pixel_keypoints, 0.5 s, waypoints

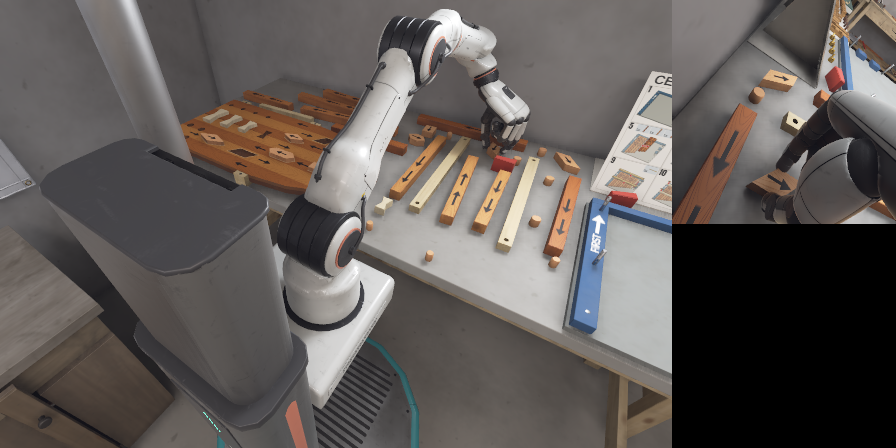R 486 -237 1001, 1 72 69, 78 43 -46, 15, tips 21 39 176, 22 89 178, 9 62 101, -14 57 90, -30 56 81. Base. Camera 1409, -1 -73 -69

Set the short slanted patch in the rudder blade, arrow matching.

R675309477657368475664370482t501514497i502488497m500500493r499501493l500502494 B500500500
